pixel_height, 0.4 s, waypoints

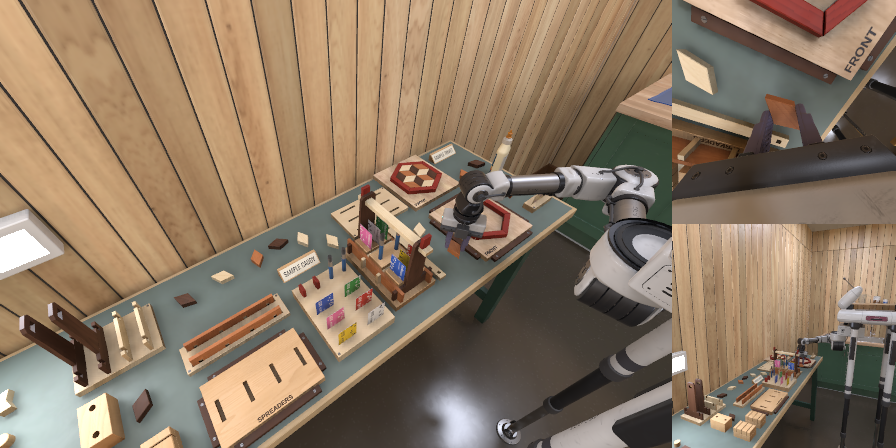R 327 748 620, 0 100 0, 94 0 -33, 33. Base. Camera 809, -3 72 69, 100 4 0

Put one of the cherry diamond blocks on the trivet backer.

R468228083499451500490 B500500500
